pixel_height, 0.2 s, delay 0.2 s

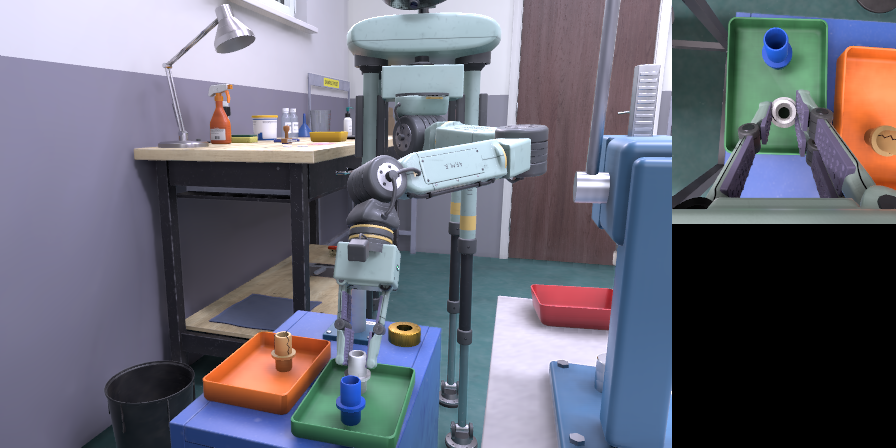R 28 307 634, -13 88 -45, -96 0 27, 24. Camera 363, 0 20 98, 100 1 0

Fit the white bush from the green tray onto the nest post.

R357348062500500500476
